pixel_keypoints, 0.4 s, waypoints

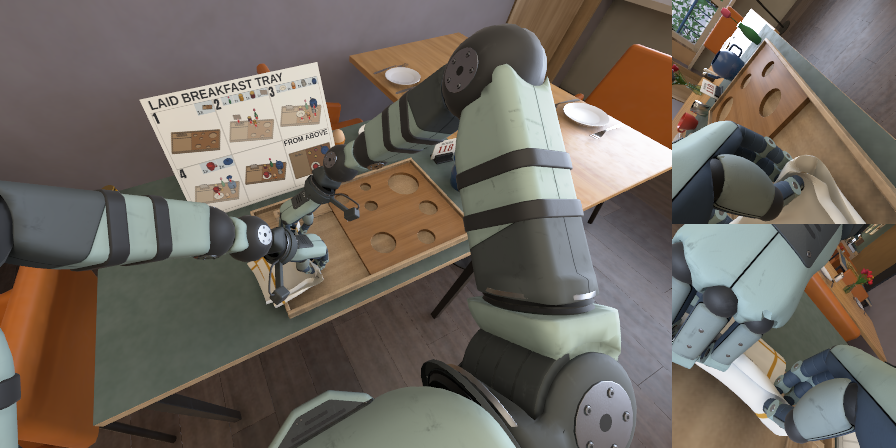R -85 22 652, -4 61 79, -96 20 -21, 0, tips 15 38 102, 18 50 105, 3 48 104, -11 44 102. L -49 95 600, -3 60 80, -83 43 -35, 0, tips 14 -38 101, 17 -50 105, 3 -47 105, -11 -46 103. Base. Head -26 53. Camera 604, 0 -60 -80

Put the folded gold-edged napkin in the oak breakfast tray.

R484461563485511551477513550t500512495i499489496m500495498r500500500 L499514564493565552500559552t501489495i500510497m501507497r500501499 B500500500
